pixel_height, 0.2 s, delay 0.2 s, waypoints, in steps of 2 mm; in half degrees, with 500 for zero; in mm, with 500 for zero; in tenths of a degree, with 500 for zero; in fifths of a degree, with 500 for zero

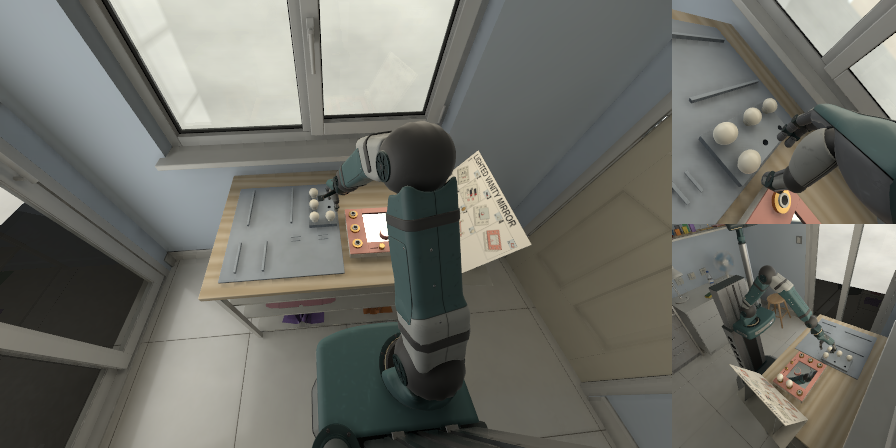R -8 643 610, 1 100 0, -28 0 96, 50, tips 15 14 124, 24 79 126, 6 79 125. Base. Head -5 52. Camera 1528, 0 79 62, 100 0 0

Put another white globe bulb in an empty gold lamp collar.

R332203439500500501501t500500500i500500500m500499500 B500500500
